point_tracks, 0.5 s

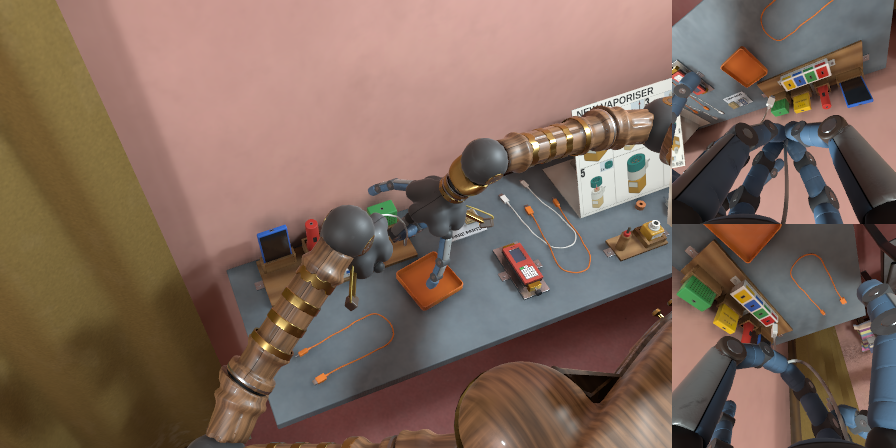R 140 24 1370, -43 48 76, -75 28 -60, 0, tips 0 -8 164, 115 0 177, 0 8 164, -115 0 177. L 50 49 1292, 11 13 98, -75 66 -1, 7, tips 0 14 177, 8 0 178, 1 -13 177, -14 1 177. Base. Camera 1425, -6 -60 -80
0: (433.0, 206.0, 1.279)
1: (404.9, 233.1, 1.376)
2: (398.3, 235.9, 1.364)
3: (0.000, -0.008, 0.164)
4: (0.115, 0.000, 0.177)
5: (0.000, 0.008, 0.164)
6: (-0.115, 0.000, 0.177)
10: (355.6, 241.2, 1.174)
11: (355.4, 252.2, 1.292)
12: (365.5, 243.2, 1.292)
13: (0.000, 0.014, 0.177)
14: (0.008, 0.000, 0.178)
15: (0.001, -0.013, 0.177)
16: (-0.014, 0.001, 0.177)
base: (0.000, 0.000, 0.000)

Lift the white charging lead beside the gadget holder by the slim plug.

0: (431.3, 208.5, 1.280)
1: (403.2, 234.8, 1.378)
2: (396.4, 237.6, 1.366)
3: (0.000, 0.000, 0.159)
5: (0.000, -0.003, 0.157)
6: (-0.116, 0.000, 0.177)
10: (368.0, 185.4, 1.065)
11: (369.3, 201.0, 1.183)
12: (378.0, 194.1, 1.183)
13: (0.000, -0.005, 0.166)
14: (-0.020, 0.000, 0.156)
15: (0.000, 0.015, 0.158)
16: (0.015, 0.000, 0.158)
